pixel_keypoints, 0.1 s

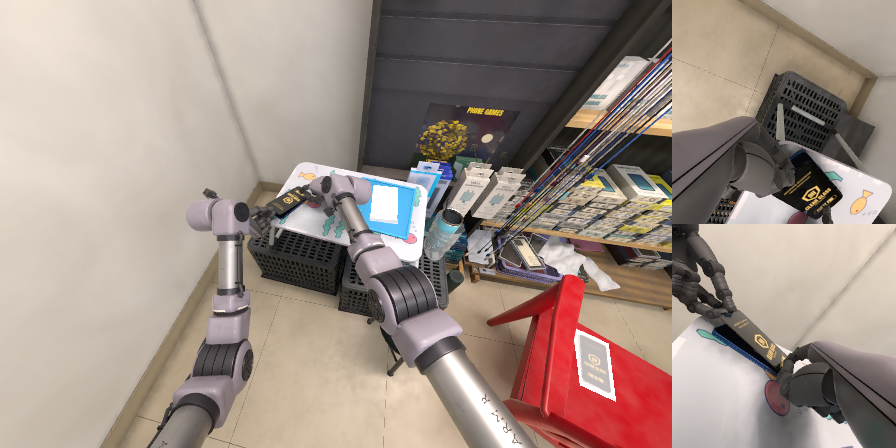R -71 -77 792, -21 41 89, -68 -71 16, 0, tips 32 78 94, 26 111 121, 5 40 64, -11 38 59, -27 36 54. L -213 -42 724, 60 -44 67, 25 -69 -68, 0, tips 15 -43 124, 21 -53 126, 5 -52 125, -12 -43 56, -28 -40 51. Base. Head -3 53. Camera 1150, 0 -60 -80

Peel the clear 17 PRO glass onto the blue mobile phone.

R484438500481469500477463500t500500500i500499500m500499501r500500500l500500501 L400505497t505469484i498520491m500514492r500500500l500500500 B500500500
